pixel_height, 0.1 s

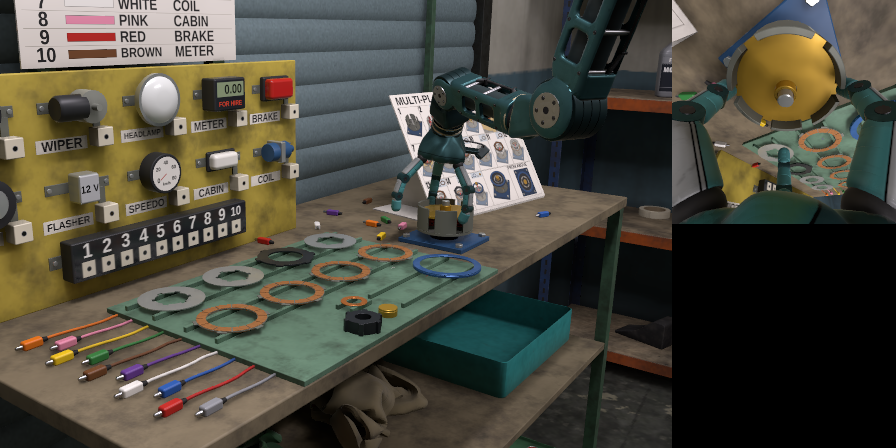R 188 343 1397, -16 99 -4, -14 -7 -99, 125, tips 0 -67 153, 62 36 152, -64 37 152. Base. Camera 414, 0 26 97, 100 -1 0

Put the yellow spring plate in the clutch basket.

R430209066500500500485t500509501i490495501m500500501
